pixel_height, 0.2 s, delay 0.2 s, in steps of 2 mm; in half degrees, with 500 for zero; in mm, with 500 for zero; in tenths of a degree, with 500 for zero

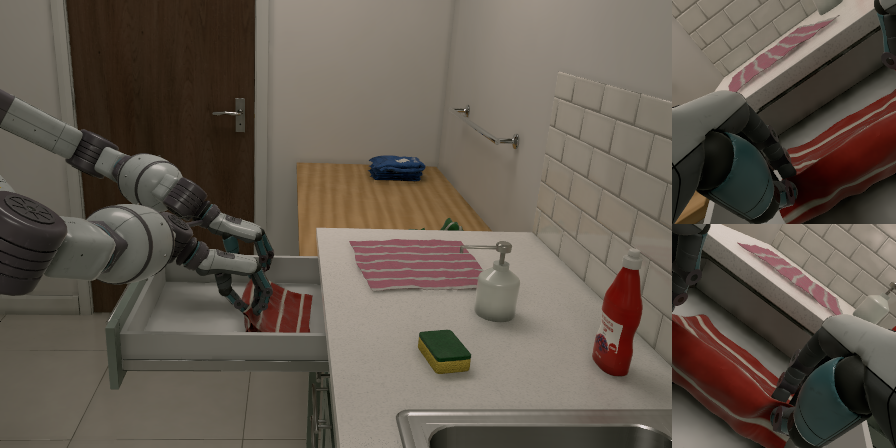R -164 658 1283, 28 96 6, 94 -28 21, 2, tips 22 49 151, 30 70 154, 6 71 153. L -175 655 1471, 29 96 0, -96 29 -1, 0, tips 22 -51 152, 30 -70 154, 6 -70 154. Base. Camera 1503, 2 33 94, 100 -5 0

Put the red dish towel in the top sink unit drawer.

R236315410500500498498t500506498i500496498m500498499 L243280412499500498500t500494498i500505499m500502499 B500500500
